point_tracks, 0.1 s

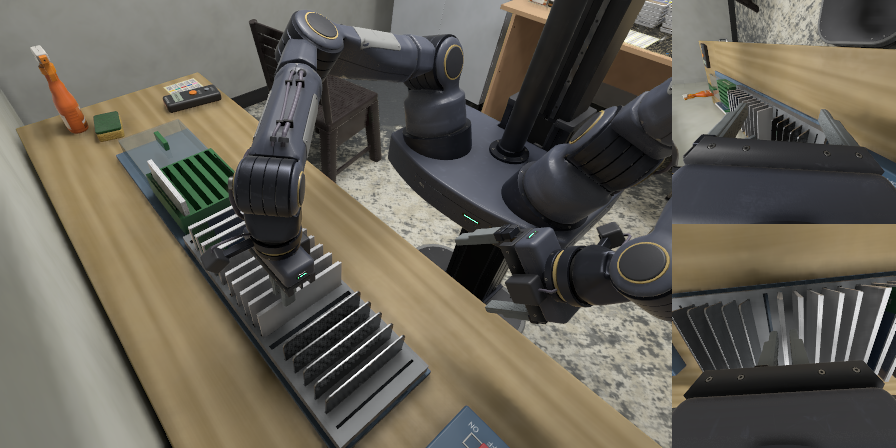R -83 109 631, -2 68 73, -64 -57 52, 16. L 212 72 581, -47 9 88, 44 89 14, 103. Base. Camera 1449, 2 -68 -73
0: (276.3, 242.3, 0.544)
1: (289.3, 298.8, 0.622)
2: (276.5, 284.0, 0.641)
10: (558.8, 274.6, 0.476)
11: (496.1, 308.5, 0.590)
12: (463.4, 235.3, 0.573)
base: (0.000, 0.000, 0.000)

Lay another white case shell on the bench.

0: (277.1, 248.2, 0.553)
1: (289.8, 303.2, 0.632)
2: (277.2, 288.4, 0.650)
10: (558.9, 274.6, 0.476)
11: (496.2, 308.7, 0.590)
12: (463.5, 235.4, 0.573)
